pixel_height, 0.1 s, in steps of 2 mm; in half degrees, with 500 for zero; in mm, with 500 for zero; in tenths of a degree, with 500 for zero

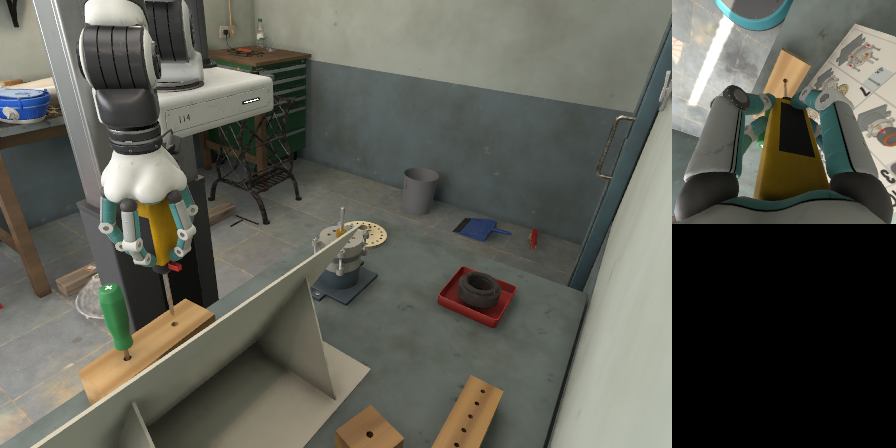R -241 340 511, 0 100 1, 52 1 -86, 39, tips 0 -28 146, 26 -9 146, 17 22 146, -15 21 146, -26 -10 146. Base. Camera 1408, 2 50 87, 100 -4 0

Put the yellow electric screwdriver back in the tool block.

R157247532499500500485t500531481i461511471m476465469r524468470l537516471 B500500500
